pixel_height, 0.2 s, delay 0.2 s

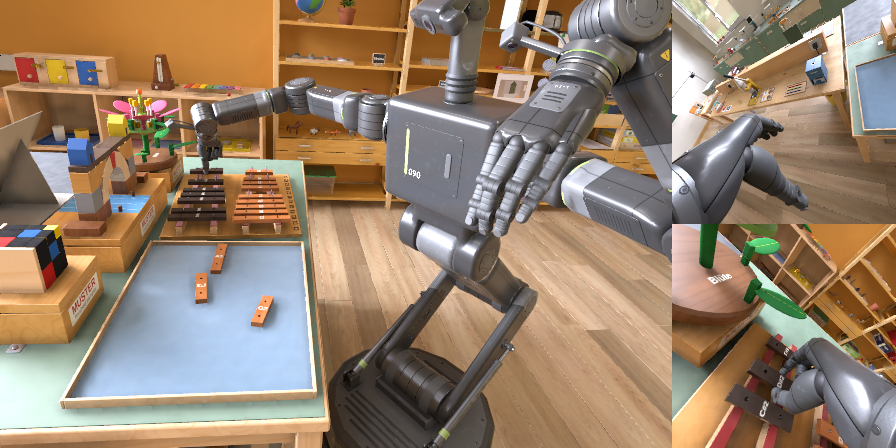R -405 507 1402, 1 100 0, -17 0 98, 10, tips 16 29 124, 15 64 126, 6 44 68, -10 41 60, -22 40 54. L 206 182 448, 0 100 0, 76 0 65, 96, tips 15 12 123, 21 -106 124, 4 -106 125, -13 -107 122, -28 -104 102. Base. Camera 586, 3 44 90, 100 -7 0

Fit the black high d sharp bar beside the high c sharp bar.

R206169075500499500490t501505499i501494499m500500500r500500500l500500500 L507204403500500500500 B500500500
